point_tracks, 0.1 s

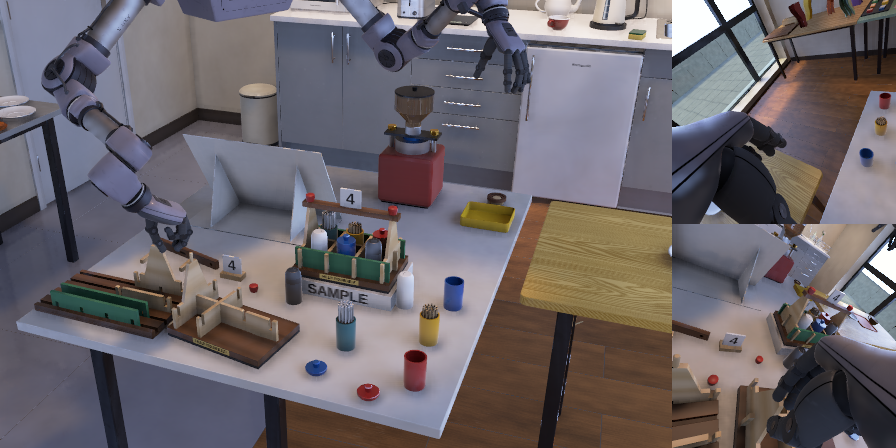R -364 46 1630, -1 88 48, 86 -24 45, 15, tips 15 32 124, 22 62 125, 5 61 125, -11 40 66, -27 38 59. L 378 -343 1790, -17 90 40, -54 -43 72, 96, tips 15 12 123, 26 -105 124, 5 -106 125, -16 -106 122, -40 -102 103. Base. Camera 966, -1 -90 -44
0: (162.7, 194.9, 1.573)
1: (160.6, 246.1, 1.623)
2: (175.8, 242.2, 1.638)
3: (0.015, 0.032, 0.124)
4: (0.022, 0.062, 0.125)
5: (0.005, 0.061, 0.125)
6: (-0.011, 0.040, 0.066)
7: (-0.027, 0.038, 0.059)
10: (506.2, 29.3, 1.741)
11: (476.6, 72.8, 1.832)
12: (510.3, 86.8, 1.748)
13: (0.015, 0.012, 0.123)
14: (0.026, -0.105, 0.124)
15: (0.005, -0.106, 0.125)
16: (-0.016, -0.106, 0.122)
17: (-0.040, -0.102, 0.103)
base: (0.000, 0.000, 0.000)

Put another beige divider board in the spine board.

0: (156.1, 200.0, 1.593)
1: (154.7, 251.2, 1.640)
2: (168.6, 246.3, 1.659)
3: (0.015, 0.033, 0.124)
10: (506.2, 29.3, 1.741)
11: (476.6, 72.8, 1.832)
12: (510.2, 86.8, 1.748)
